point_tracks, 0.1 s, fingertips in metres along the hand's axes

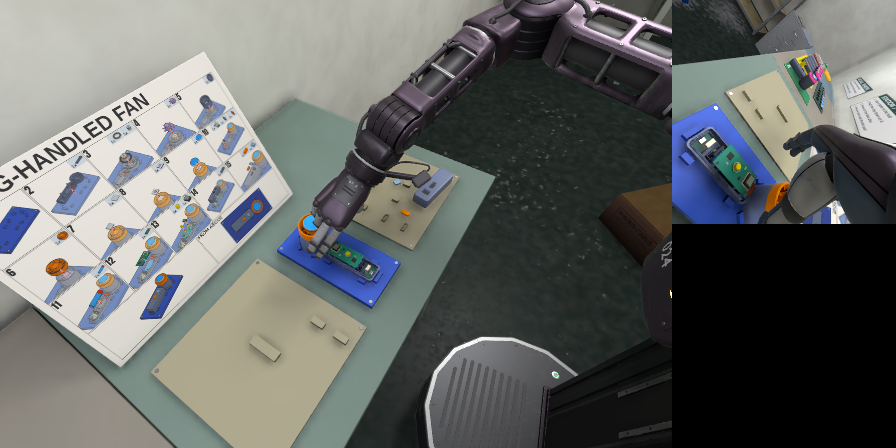R -4 12 597, -23 45 86, -56 66 -50, 81, tips 13 -10 103, 19 89 104, 5 89 105, -8 34 55, -18 33 50. Base. Camera 561, -2 -61 -79
0: (352.4, 193.3, 0.494)
1: (348.9, 211.1, 0.622)
2: (315.3, 251.1, 0.572)
3 thumb: (0.013, -0.010, 0.103)
4 index: (0.019, 0.089, 0.104)
5 middle: (0.005, 0.089, 0.105)
6 ring: (-0.008, 0.034, 0.055)
7 little: (-0.018, 0.033, 0.050)
base: (0.000, 0.000, 0.000)

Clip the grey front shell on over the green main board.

0: (357.2, 181.7, 0.491)
1: (347.9, 206.6, 0.615)
2: (325.8, 241.5, 0.571)
3 thumb: (0.013, 0.003, 0.104)
4 index: (0.019, 0.074, 0.105)
5 middle: (0.005, 0.077, 0.105)
